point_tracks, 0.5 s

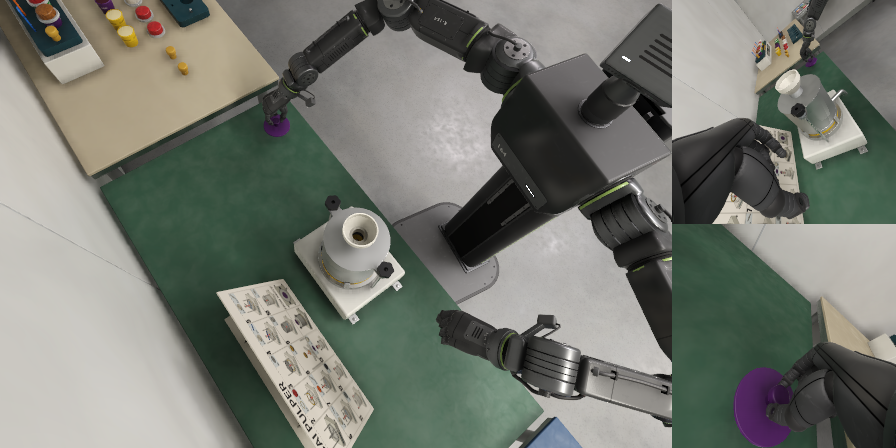R -188 -323 1194, -7 35 93, -92 33 -20, 8, tips 13 24 104, 13 53 105, 6 37 54, -8 34 49, -18 34 45. L 228 204 736, -7 36 93, 82 55 -15, 30, tips 13 -10 104, 12 -69 105, 6 -36 63, -8 -34 56, -18 -33 50. Base. Camera 1844, 7 -36 -93
0: (272.1, 94.8, 1.082)
1: (279.4, 119.0, 1.196)
2: (270.9, 121.5, 1.191)
3: (0.013, 0.024, 0.104)
4: (0.013, 0.053, 0.105)
5: (0.006, 0.037, 0.054)
6: (-0.008, 0.034, 0.049)
7: (-0.018, 0.034, 0.045)
10: (478.8, 321.4, 0.624)
11: (463.9, 336.2, 0.732)
12: (441.6, 320.8, 0.740)
13: (0.013, -0.010, 0.104)
14: (0.012, -0.069, 0.105)
15: (0.006, -0.036, 0.063)
16: (-0.008, -0.034, 0.056)
17: (-0.018, -0.033, 0.050)
base: (0.000, 0.000, 0.000)

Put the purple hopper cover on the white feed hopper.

0: (284.8, 98.1, 0.962)
1: (290.4, 124.9, 1.076)
2: (283.8, 127.2, 1.072)
3: (0.014, 0.038, 0.100)
4: (0.015, 0.040, 0.101)
5: (0.006, 0.038, 0.052)
6: (-0.008, 0.035, 0.048)
7: (-0.018, 0.036, 0.042)
10: (479.0, 321.6, 0.624)
11: (464.0, 336.3, 0.732)
12: (441.7, 321.0, 0.740)
14: (0.012, -0.069, 0.104)
15: (0.006, -0.036, 0.062)
